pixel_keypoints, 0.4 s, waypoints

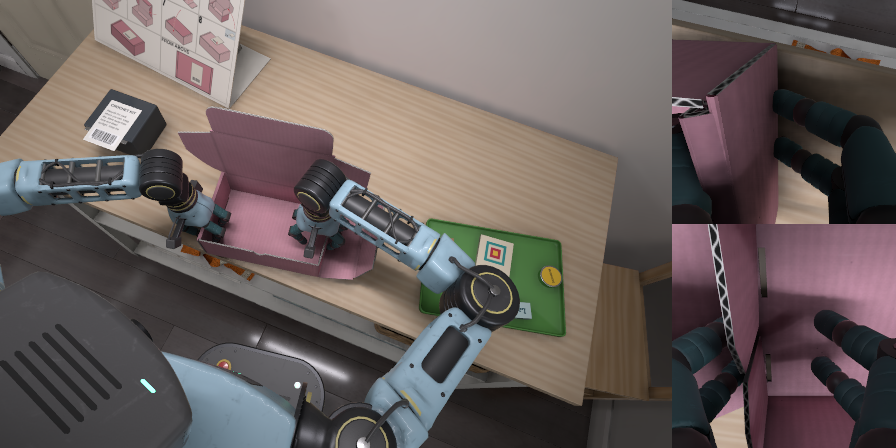R -38 23 882, -6 39 92, -98 -20 3, 41, tips 19 -30 131, 19 28 131, -19 28 131, -19 -32 131. L -274 10 890, 8 41 91, -98 -15 15, 2, tips 19 -2 125, 19 -20 129, -19 -20 129, -19 -2 125. Base. Camera 862, 6 -38 -92

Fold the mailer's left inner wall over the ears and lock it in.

R488478483499517485473508485t500501500i500501500m500500501r500504501 L350467499369504499376505500t500485491i500531483m500530484r500476482 B500500500
